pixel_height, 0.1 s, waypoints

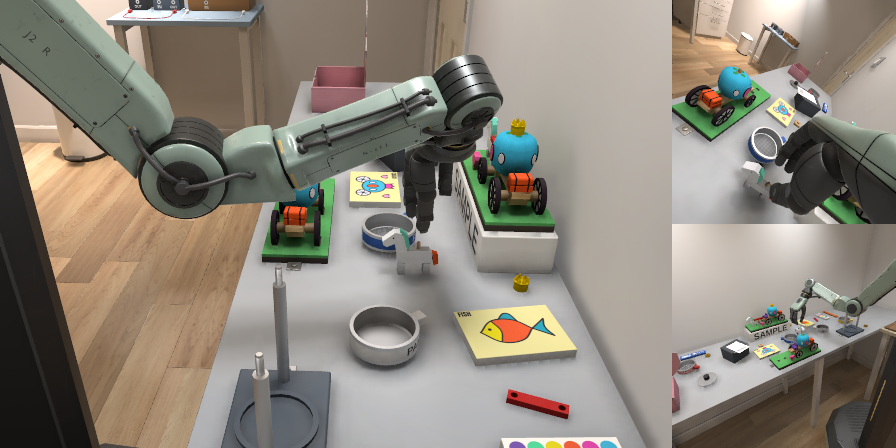R 133 449 830, 0 100 0, -2 0 100, 26, tips 19 34 149, 30 79 150, 8 79 150, -13 48 79. Base. Camera 558, 0 49 87, 100 0 0

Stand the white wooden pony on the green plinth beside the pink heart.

R415226086500500500499t500500500i500500500m500500500r500500500 B500500500
